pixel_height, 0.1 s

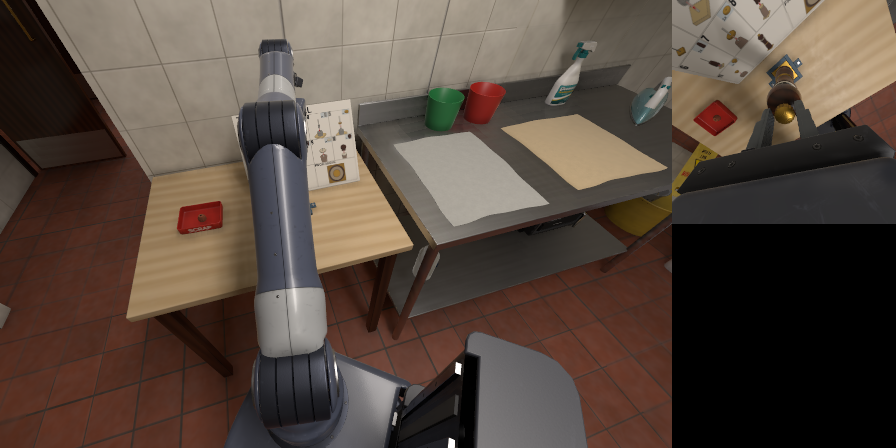R -139 464 725, -1 100 1, 100 1 -10, 32. Camera 745, 0 75 66, 100 0 0

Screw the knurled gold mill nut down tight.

R287140281500500500468
